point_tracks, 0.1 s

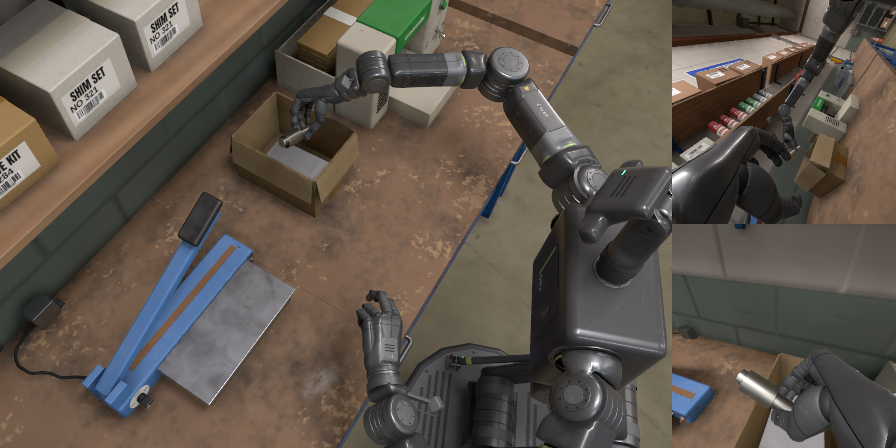R -83 -220 1382, -36 81 46, -84 -49 22, 14, tips 13 29 124, 17 59 125, 3 57 125, -13 56 119, -28 55 109. L 67 174 1144, -35 -31 88, -29 93 21, 44, tips 15 -17 124, 23 -76 126, 6 -76 125, -10 -40 66, -21 -39 60. Camera 1294, 2 -53 -85
0: (317.6, 82.3, 1.327)
1: (305.9, 132.8, 1.378)
2: (293.9, 126.2, 1.386)
3: (0.013, 0.029, 0.124)
4: (0.017, 0.059, 0.125)
5: (0.003, 0.057, 0.125)
6: (-0.013, 0.056, 0.119)
7: (-0.028, 0.055, 0.109)
10: (396.9, 342.4, 1.038)
11: (364.2, 327.3, 1.150)
12: (374.3, 297.4, 1.137)
13: (0.015, -0.017, 0.124)
14: (0.023, -0.076, 0.126)
15: (0.006, -0.076, 0.125)
16: (-0.010, -0.040, 0.066)
17: (-0.021, -0.039, 0.060)

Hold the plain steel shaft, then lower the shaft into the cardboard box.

0: (309.1, 72.7, 1.342)
1: (296.7, 121.1, 1.400)
2: (289.8, 117.3, 1.405)
3: (0.017, 0.064, 0.109)
4: (0.020, 0.038, 0.115)
5: (0.004, 0.049, 0.121)
6: (-0.012, 0.053, 0.118)
10: (397.0, 342.6, 1.038)
11: (364.3, 327.5, 1.150)
12: (374.5, 297.4, 1.137)
16: (-0.010, -0.040, 0.065)
